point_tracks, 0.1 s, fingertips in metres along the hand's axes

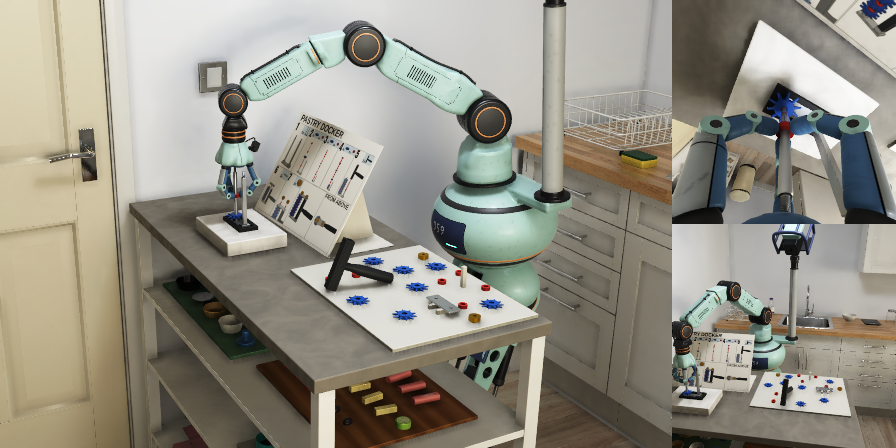R -256 -68 2444, -1 94 33, 48 30 -83, 14, tips 0 -15 132, 14 8 131, -13 6 132. Base. Camera 1717, 1 -94 -33
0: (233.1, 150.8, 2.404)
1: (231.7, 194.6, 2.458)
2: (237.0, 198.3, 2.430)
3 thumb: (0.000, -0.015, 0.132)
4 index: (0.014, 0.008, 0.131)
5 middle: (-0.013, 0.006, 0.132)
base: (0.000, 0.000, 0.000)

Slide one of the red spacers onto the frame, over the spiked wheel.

0: (233.6, 151.5, 2.404)
1: (233.2, 196.0, 2.453)
2: (236.2, 198.2, 2.436)
3 thumb: (0.000, -0.011, 0.129)
4 index: (0.006, 0.003, 0.127)
5 middle: (-0.004, 0.003, 0.126)
